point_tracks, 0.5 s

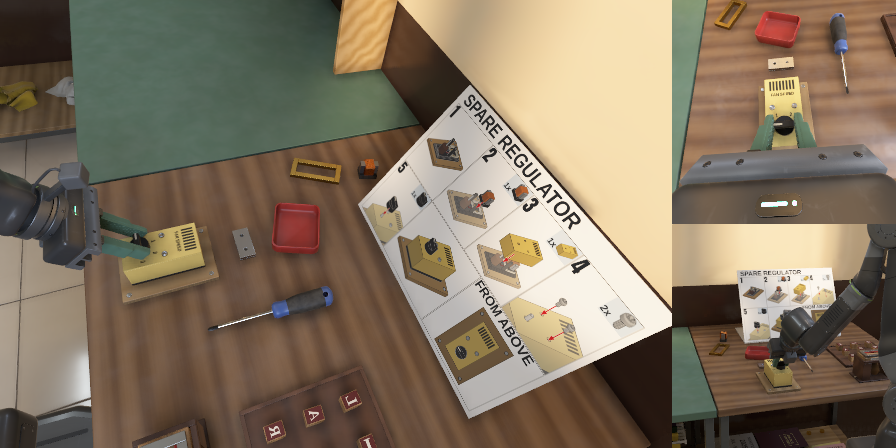R -302 27 602, 50 30 82, 36 78 -51, 28. Camera 1363, 12 -58 -81
0: (51.7, 216.5, 0.504)
1: (135.2, 228.6, 0.614)
2: (138.6, 253.9, 0.590)

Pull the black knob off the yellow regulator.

0: (50.0, 248.3, 0.473)
1: (141.0, 270.2, 0.569)
2: (140.0, 282.9, 0.558)
